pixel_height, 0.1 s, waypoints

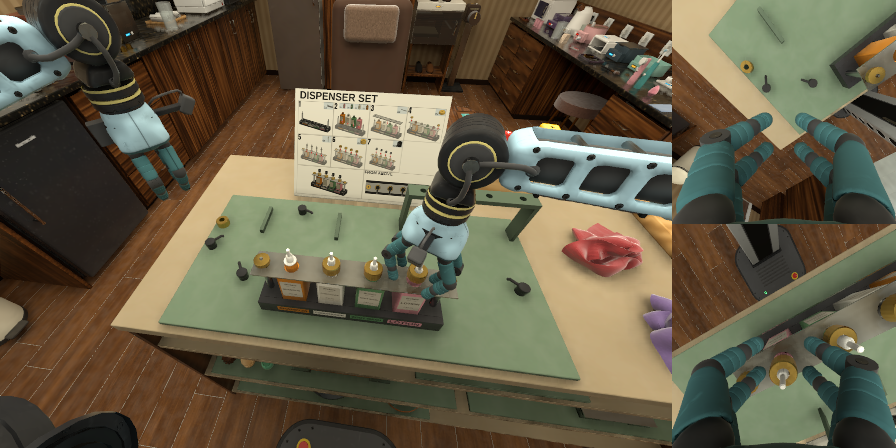R 131 377 223, -9 99 -13, -82 0 57, 41, tips 18 -29 131, 19 29 131, -19 29 131, -19 -29 131. L -292 288 355, -1 100 0, 67 0 -74, 23, tips 19 19 131, 19 -20 131, -19 -20 131, -19 20 131. Base. Camera 546, 0 74 67, 100 0 0

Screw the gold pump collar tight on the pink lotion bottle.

R414275169500500500494t500506500i500494500m500494500r500506500 L168181259500501500499t500500500i500500500m500499500r500500500 B500500501
